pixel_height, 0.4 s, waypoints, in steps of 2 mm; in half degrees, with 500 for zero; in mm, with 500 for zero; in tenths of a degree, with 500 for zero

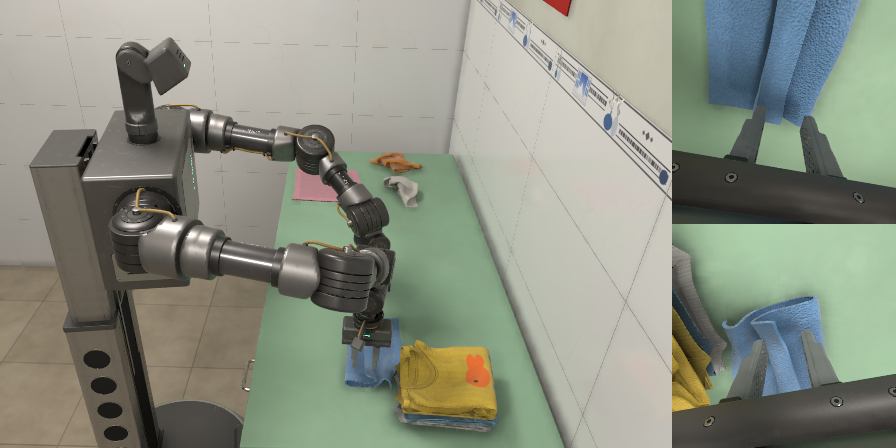R 99 1006 999, 0 100 0, -100 0 7, 36. L 114 1005 1199, 0 100 0, -100 0 7, 36. Base. Camera 1838, 2 53 85, 100 -3 0

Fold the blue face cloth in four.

R360358428500500501499 L365294428500500500499 B500500499
